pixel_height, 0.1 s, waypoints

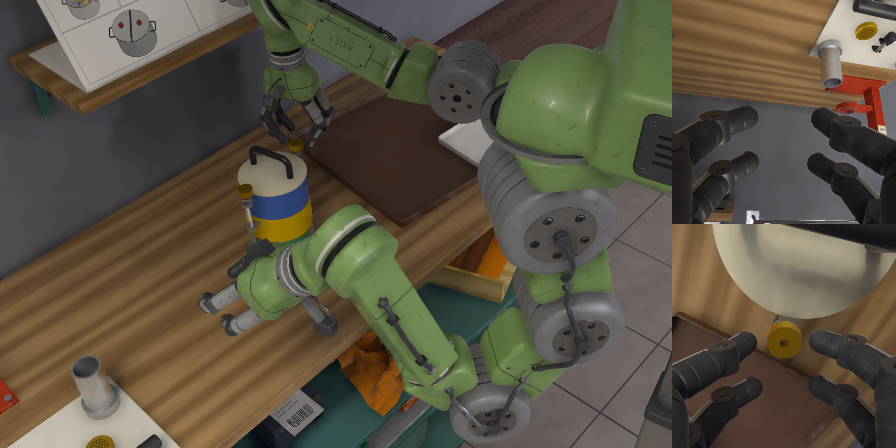R -113 799 1133, 3 100 7, -94 1 35, 35, tips 18 -26 147, 18 25 146, -18 25 147, -18 -24 146. L -175 721 676, -63 67 41, -54 0 -84, 35, tips 18 26 147, 18 -26 146, -18 -26 146, -18 26 146. Base. Camera 997, -4 67 74, 100 6 0

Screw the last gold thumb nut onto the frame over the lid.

R296131198500468500500t500500500i500500500m500500500r500501500 L231294277500500500501t500501500i500500501m500500501r500500501
